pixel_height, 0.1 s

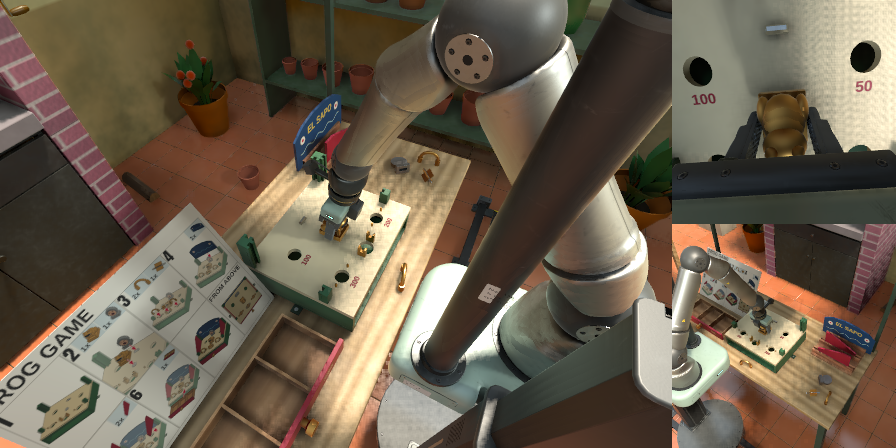R -8 642 509, -15 98 8, 46 0 89, 48. Base. Camera 752, -1 78 63, 100 1 0

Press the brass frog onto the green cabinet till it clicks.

R334227105500500501490
